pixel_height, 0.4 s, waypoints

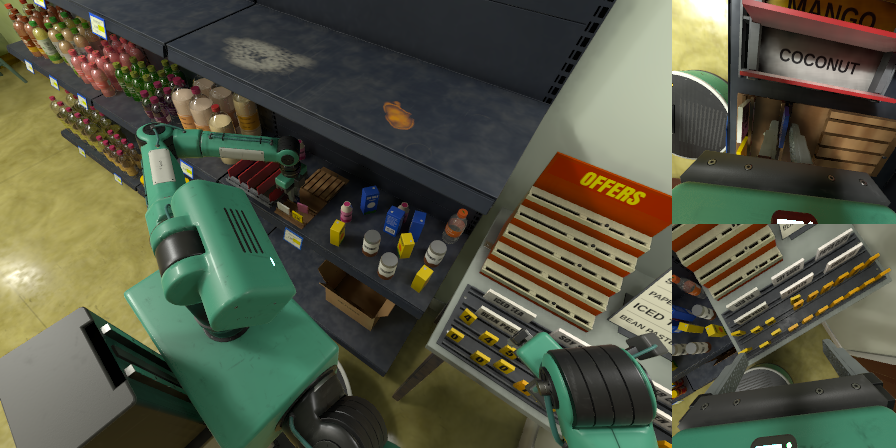R 340 544 109, 35 91 22, 54 0 -84, 110. L -138 875 769, 0 100 0, 59 0 81, 17. Base. Camera 916, 1 81 59, 100 -2 0

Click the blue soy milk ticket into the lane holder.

R545374372 L293196033500500500500 B500500500
